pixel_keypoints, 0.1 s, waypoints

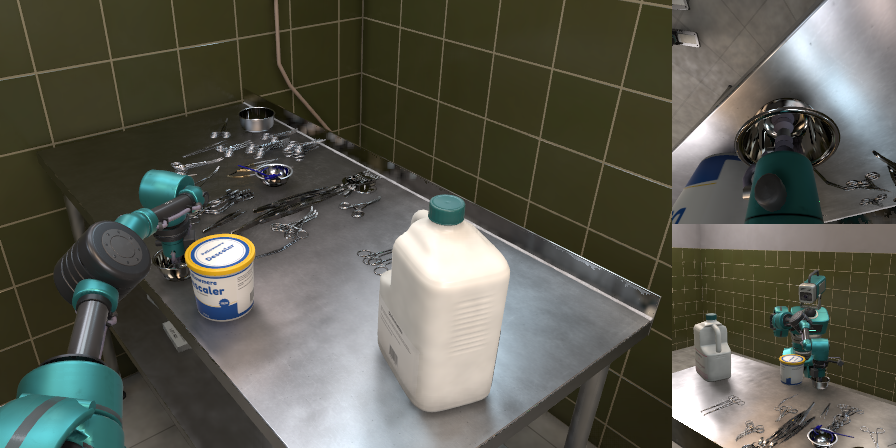R -296 96 1166, -1 83 56, -19 -55 81, 0. Camera 672, 0 -86 -50

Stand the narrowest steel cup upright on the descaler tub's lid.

R335498498343585492343576493
